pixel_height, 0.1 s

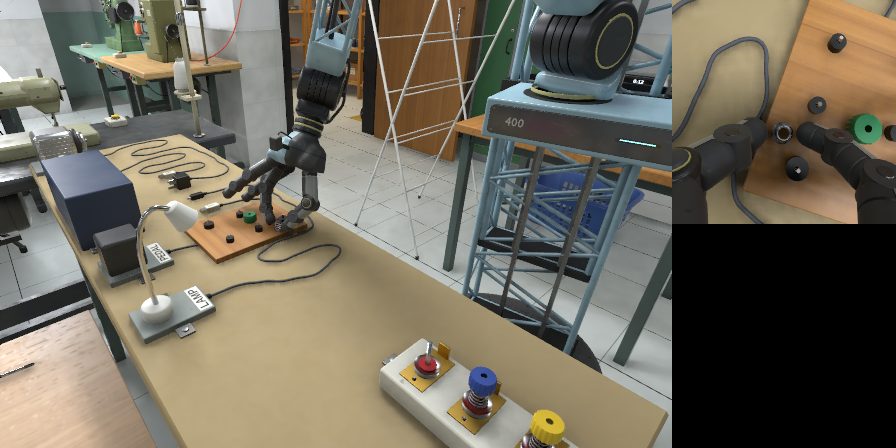R -115 400 741, -31 87 -39, -83 -5 55, 23, tips 0 -26 175, 30 124 157, 0 21 177, -30 124 157. Camera 438, 0 49 87, 100 0 0

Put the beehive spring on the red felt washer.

R279216038500500500502t500501500i500501499m500503501r500501499
